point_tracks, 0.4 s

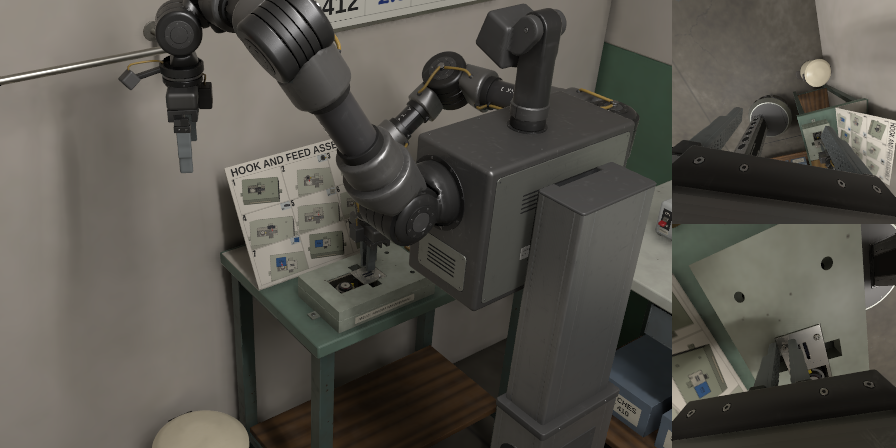R 76 93 1992, -2 86 52, 48 46 -75, 14. L -247 -125 1406, -2 86 51, -9 -51 85, 110. Base. Camera 1169, 2 -86 -52
0: (368.8, 218.6, 1.930)
1: (363.4, 258.5, 2.004)
2: (370.6, 265.6, 1.979)
10: (181.9, 80.4, 1.344)
11: (189.7, 131.9, 1.461)
12: (185.1, 165.8, 1.350)
base: (0.000, 0.000, 0.000)

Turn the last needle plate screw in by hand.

0: (368.9, 218.7, 1.929)
1: (363.9, 259.2, 2.002)
2: (370.1, 265.2, 1.980)
10: (181.8, 80.6, 1.344)
11: (189.6, 132.1, 1.461)
12: (185.0, 166.0, 1.350)
